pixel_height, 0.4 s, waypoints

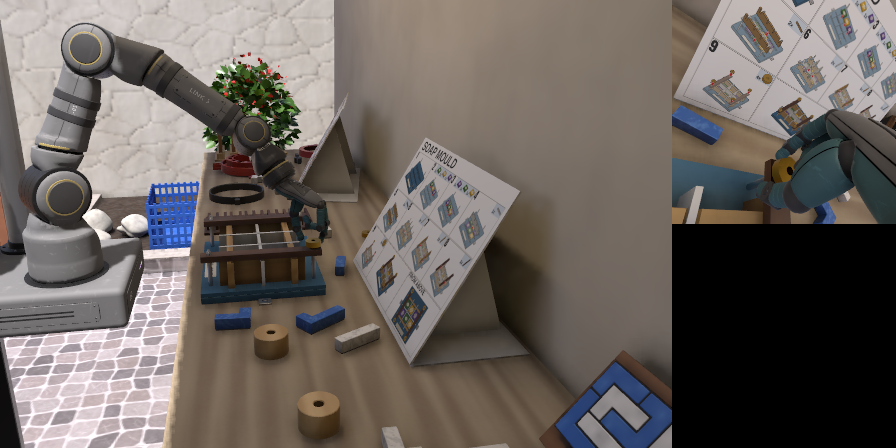R -51 388 1088, 1 100 0, 94 -1 -35, 15, tips 14 21 104, 14 62 106, 5 37 63. Base. Camera 490, 0 32 95, 100 0 0

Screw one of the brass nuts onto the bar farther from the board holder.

R314242101500501501499t499499500i499495499m500500500 B500500500
